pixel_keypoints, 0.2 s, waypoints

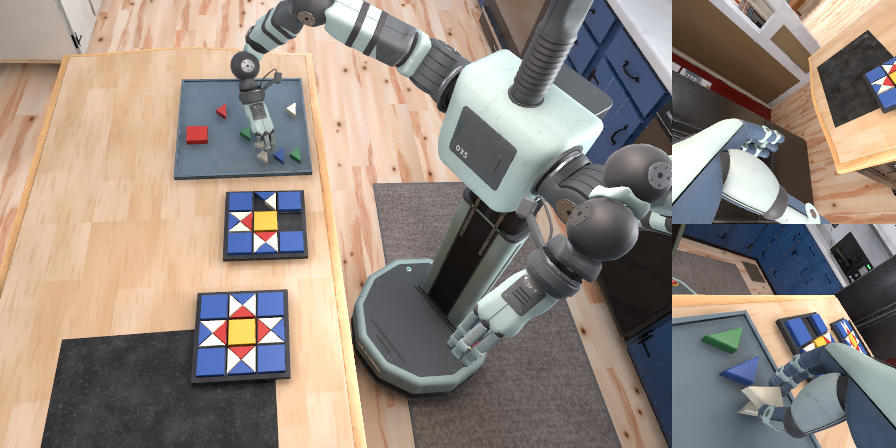R -186 -215 1298, -8 57 82, 40 77 -50, 18, tips 12 23 104, 20 53 106, 6 54 105, -8 36 47. L 195 139 660, -8 57 82, 82 -43 38, 81, tips 13 10 103, 18 -89 104, 3 -89 105, -11 -90 102. Base. Camera 1021, 8 -56 -82

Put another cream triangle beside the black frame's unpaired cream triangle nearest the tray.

R425343481425390479431398486t501509498i499495499m500496499r500500500 L677593500669625500616682500 B501500500
